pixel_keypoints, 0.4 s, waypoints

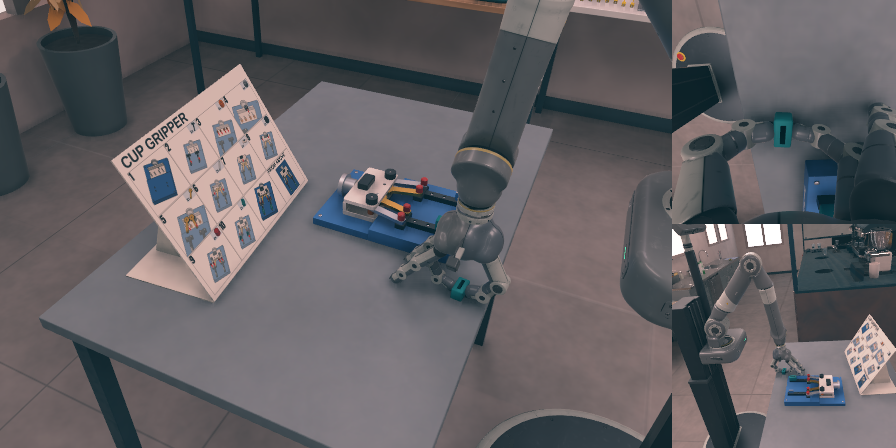R 225 121 1054, -1 79 62, -86 -32 40, 17, tips 0 -23 157, 30 113 167, 0 18 160, -30 113 167. Base. Camera 750, 0 -79 -61

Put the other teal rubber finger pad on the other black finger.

R632514494628594497617588491t500505498i500490506m500491496r500493505 B500500500
